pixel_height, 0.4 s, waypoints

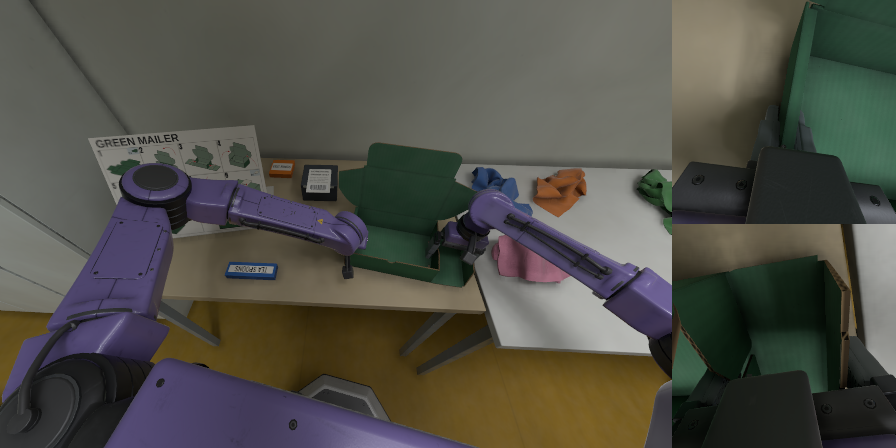R 316 598 357, -8 100 2, 97 8 -22, 94. L 44 589 410, 12 85 52, 98 -1 -22, 14. Base. Head 13 52. Camera 617, 0 78 62, 100 0 0

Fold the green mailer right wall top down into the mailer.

R445253034503500516500 L349239022502500500496 B500500500
